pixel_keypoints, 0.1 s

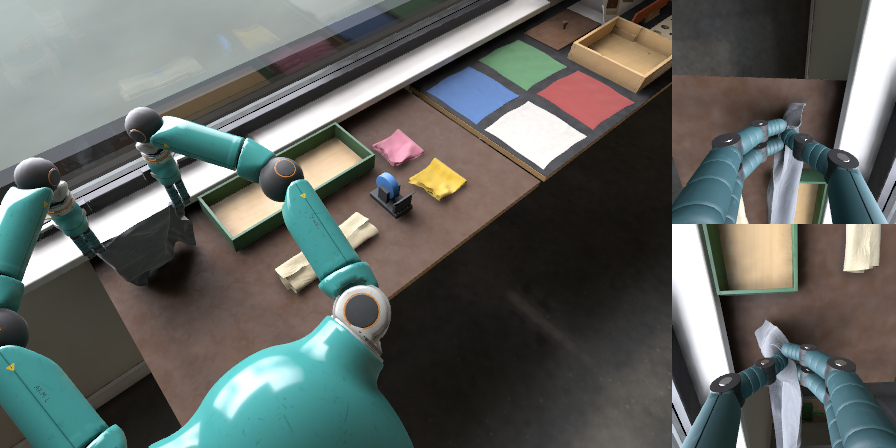R -386 -59 1123, 2 61 80, 63 61 -48, 0, tips 0 -4 143, 12 6 145, -12 7 145. L -553 51 1049, 3 60 80, -61 -63 49, 0, tips 0 6 143, 12 -6 145, -12 -7 146. Base. Camera 1119, -2 -60 -80

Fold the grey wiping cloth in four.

R323401485337450487341457487t500507497i500494497m500493497 L227473484252519485255527485t500492497i500506497m500508497 B500500500
